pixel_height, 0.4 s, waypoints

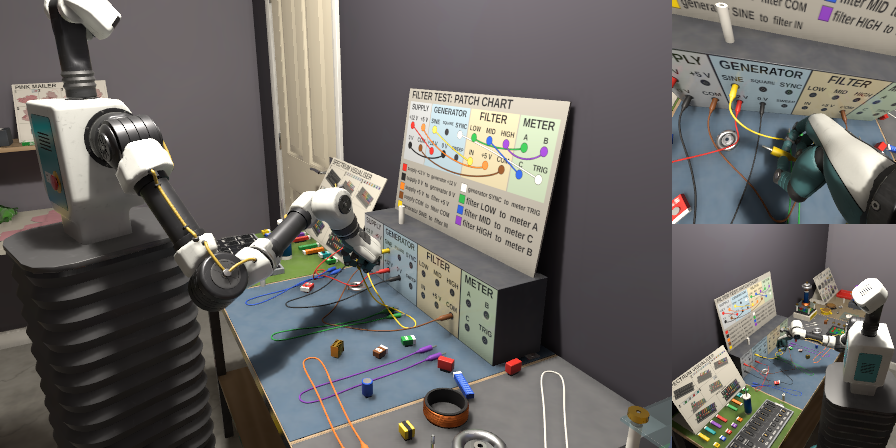R 39 516 1181, -23 91 34, 97 23 5, 0, tips 18 35 106, 19 56 107, 7 45 62, -11 43 56, -22 42 51. Base. Camera 637, -1 32 95, 100 3 0

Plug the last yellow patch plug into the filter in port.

R376275105500557508499t503518489i502484489m500500500r500500500l500500500 B500500500
